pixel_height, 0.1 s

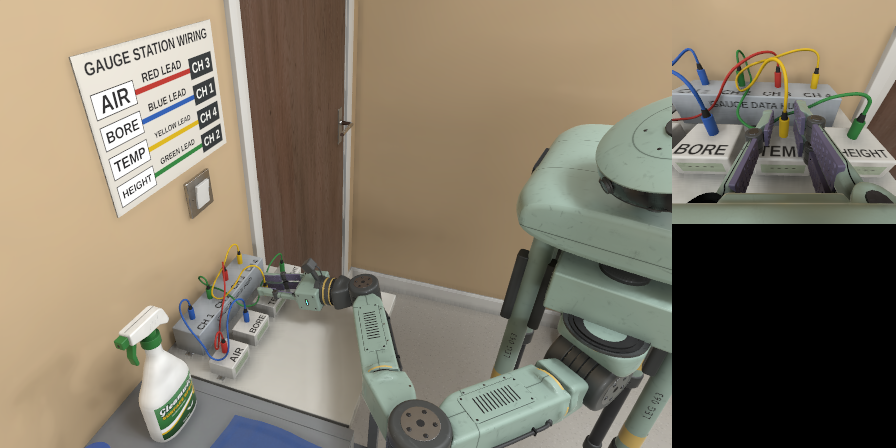R -159 715 833, -92 19 33, 33 -3 94, 26. Base. Camera 780, 0 54 84, 100 0 0

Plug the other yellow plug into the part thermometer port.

R272286067 B500500500
